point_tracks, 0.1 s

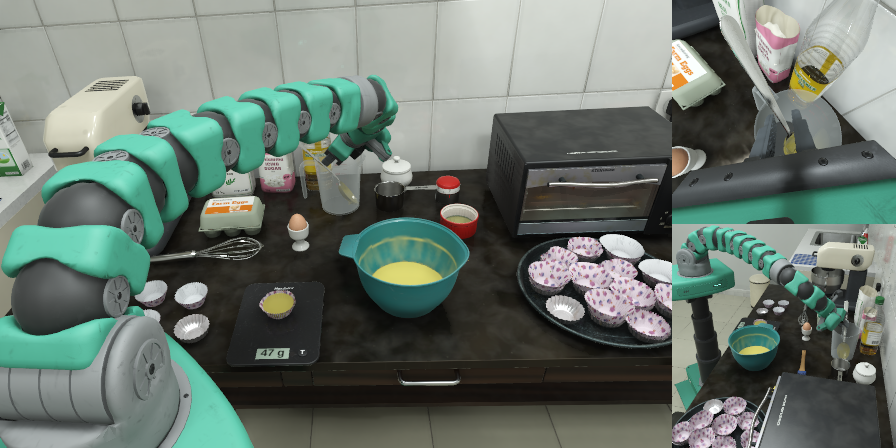R -15 -169 1219, -42 29 86, 50 -72 49, 23. Camera 698, -6 -83 -56
0: (350.7, 134.9, 1.116)
1: (324.9, 161.7, 1.208)
2: (333.4, 150.7, 1.229)

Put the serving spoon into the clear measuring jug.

0: (354.5, 129.2, 1.097)
1: (327.6, 157.4, 1.188)
2: (336.7, 145.5, 1.210)
